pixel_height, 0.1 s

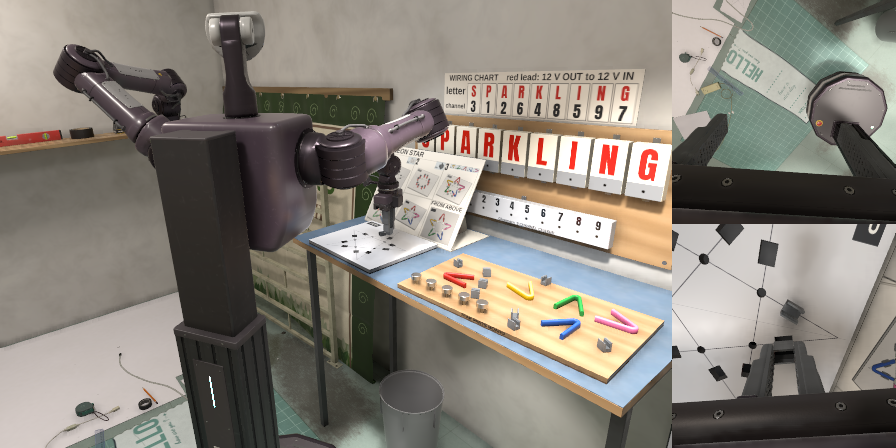R 147 517 1403, 0 100 0, 59 0 80, 19. L -530 300 1438, 0 100 0, 92 0 -40, 110. Base. Camera 571, -2 33 94, 100 5 0

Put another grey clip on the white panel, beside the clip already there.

R388226053500499500481 L177170271500500500500 B500500500
